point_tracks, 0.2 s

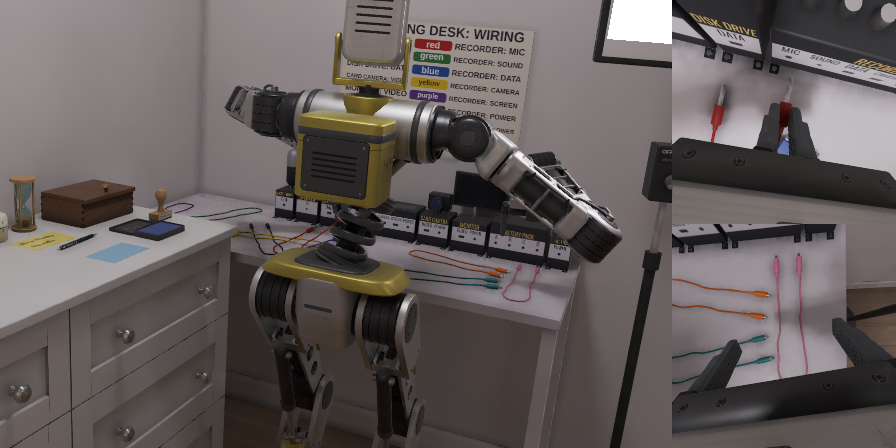R 470 23 1808, 3 73 68, 97 13 -19, 110. L 16 -21 2157, 10 78 61, 92 16 -36, 12. Base. Camera 1346, 8 -96 -26
0: (534.7, 195.0, 1.727)
1: (500.3, 228.9, 1.820)
2: (554.7, 235.8, 1.796)
10: (336.5, 182.2, 2.084)
11: (345.6, 216.7, 2.152)
12: (335.5, 214.9, 2.163)
base: (0.000, 0.000, 0.000)

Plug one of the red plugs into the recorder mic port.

0: (534.7, 195.0, 1.727)
1: (500.3, 228.9, 1.820)
2: (554.8, 235.8, 1.796)
10: (337.1, 184.0, 2.091)
11: (344.3, 217.9, 2.161)
12: (337.9, 216.8, 2.168)
